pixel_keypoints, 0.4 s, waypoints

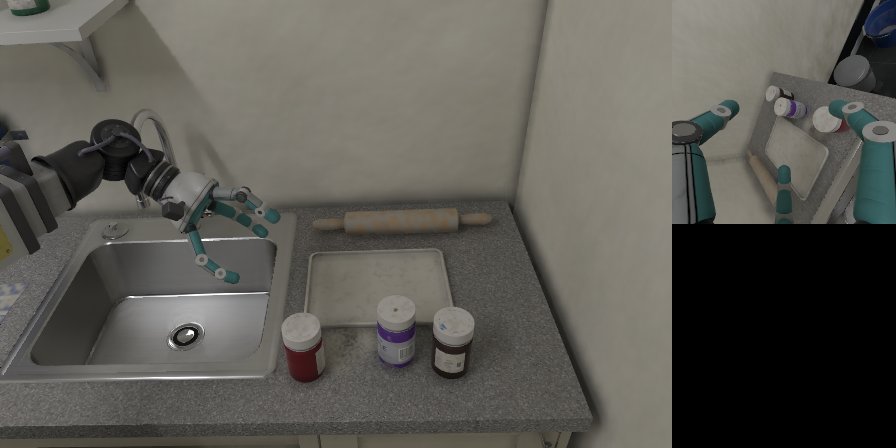R -126 26 833, 83 55 12, -48 59 65, 111, tips 0 -64 146, 55 32 146, -55 32 146. Camera 1717, -6 -80 -60

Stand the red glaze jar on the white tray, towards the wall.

R365539576443565577413626570t500501500i500500500m500500500
